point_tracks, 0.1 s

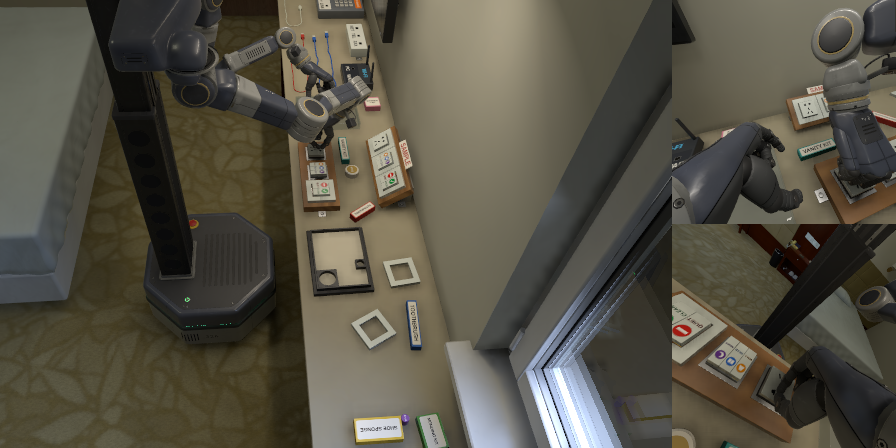R -55 -253 1861, -4 63 78, -99 5 -9, 0, tips 16 36 120, 18 48 119, 6 43 69, -10 40 61, -21 40 56. L -47 -400 1894, 1 95 32, -99 5 -11, 40, tips 15 -9 125, 15 -84 125, 6 -44 74, -10 -40 66, -21 -39 60. Base. Camera 1327, 6 -64 -77
0: (318.6, 116.9, 1.768)
1: (321.1, 145.3, 1.862)
2: (315.0, 145.5, 1.860)
3: (0.016, 0.036, 0.120)
4: (0.018, 0.048, 0.119)
5: (0.006, 0.043, 0.069)
6: (-0.010, 0.040, 0.061)
7: (-0.021, 0.040, 0.056)
10: (320.2, 64.9, 1.856)
11: (311.8, 102.6, 1.891)
12: (329.8, 102.2, 1.897)
13: (0.015, -0.009, 0.125)
14: (0.015, -0.084, 0.125)
15: (0.006, -0.044, 0.074)
16: (-0.010, -0.040, 0.066)
17: (-0.021, -0.039, 0.060)
base: (0.000, 0.000, 0.000)

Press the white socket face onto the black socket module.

0: (316.3, 121.7, 1.780)
1: (320.2, 149.6, 1.875)
2: (309.2, 149.9, 1.871)
3: (0.015, 0.022, 0.125)
4: (0.015, 0.068, 0.125)
5: (0.006, 0.042, 0.073)
6: (-0.009, 0.040, 0.066)
7: (-0.021, 0.040, 0.058)
10: (319.9, 64.5, 1.855)
11: (311.6, 102.3, 1.890)
12: (329.6, 101.9, 1.896)
15: (0.006, -0.044, 0.073)
